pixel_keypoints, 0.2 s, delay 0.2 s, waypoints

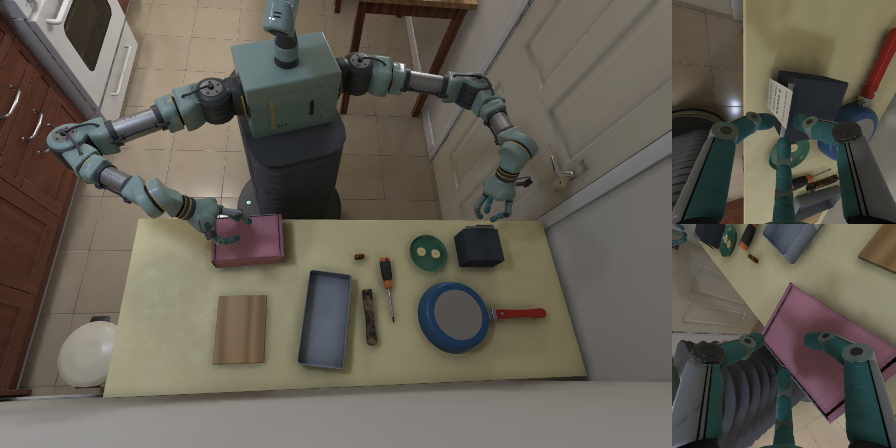R -273 4 993, 63 27 73, -77 35 54, 52, tips 0 -34 147, 30 17 146, -29 17 147. L 478 -30 1114, -4 70 71, 68 55 -49, 26, tips 0 21 146, 18 -10 147, -18 -11 147. Base. Camera 1079, 10 -40 -91

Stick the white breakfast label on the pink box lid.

R365482500412493498394508502i499500500m500500500 L668459480656495505645486492t500499500i500499500m500500500 B500500501
